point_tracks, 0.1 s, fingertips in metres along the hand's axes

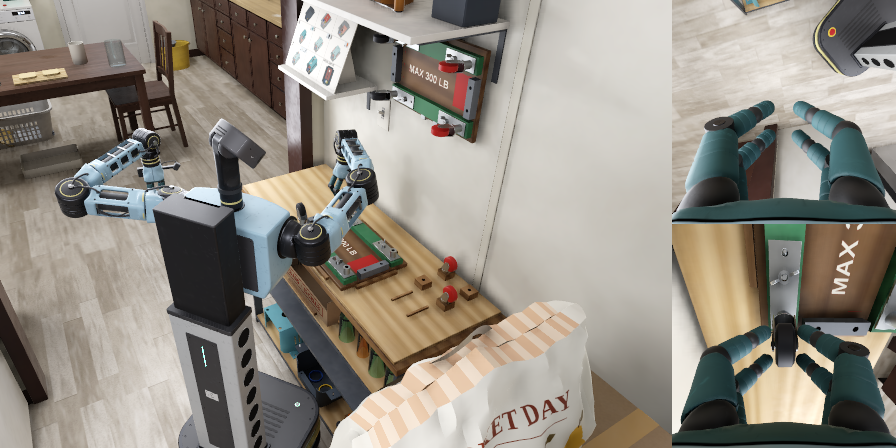R 29 -111 1943, -4 84 55, -85 26 -46, 26, tips 18 -21 130, 19 22 131, -19 22 131, -19 -21 130. L -622 -93 1834, -1 83 56, 29 54 -79, 19, tips 18 17 131, 19 -18 131, -19 -18 131, -19 17 131. Base. Camera 1129, 1 -82 -57
0: (344.2, 164.2, 1.877)
1: (347.9, 191.7, 1.954)
2: (337.4, 194.6, 1.932)
3 thumb: (0.018, -0.021, 0.130)
4 index: (0.019, 0.022, 0.131)
5 middle: (-0.019, 0.022, 0.131)
6 ring: (-0.019, -0.021, 0.130)
10: (151.3, 166.2, 1.767)
11: (157.9, 199.3, 1.819)
12: (157.7, 193.8, 1.850)
13 thumb: (0.018, 0.017, 0.131)
14 index: (0.019, -0.018, 0.131)
15 middle: (-0.019, -0.018, 0.131)
16 ring: (-0.019, 0.017, 0.131)
base: (0.000, 0.000, 0.000)

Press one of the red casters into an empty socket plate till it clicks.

0: (344.5, 158.3, 1.864)
1: (348.5, 186.2, 1.941)
2: (337.3, 189.3, 1.919)
3 thumb: (0.018, -0.023, 0.131)
5 middle: (-0.019, 0.023, 0.131)
6 ring: (-0.019, -0.022, 0.131)
10: (151.4, 166.2, 1.767)
11: (157.9, 199.3, 1.819)
12: (157.7, 193.8, 1.849)
